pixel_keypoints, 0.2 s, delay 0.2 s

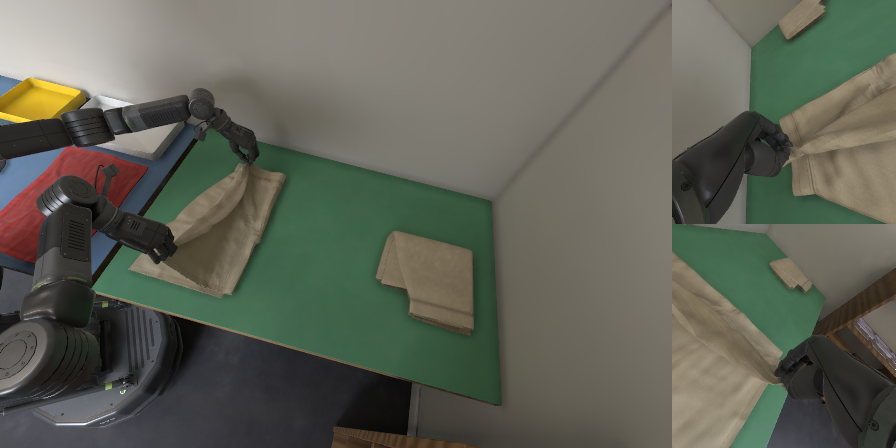R -429 58 769, -11 53 84, 99 14 4, 0, tips 15 54 118, 22 54 125, 3 57 125, -12 50 122, -27 52 110. L -306 -216 1053, -12 54 84, -99 -13 -6, 0, tips 16 -51 119, 22 -59 126, 4 -56 125, -12 -50 122, -27 -52 109. Base. Camera 885, 11 -53 -84

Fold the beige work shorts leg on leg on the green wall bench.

R308495500t506523485i498478489m502488495r500500500l500500500 L411365499412406499418407499t504473482i497527487m501513494r500500500l500500500 B486511500
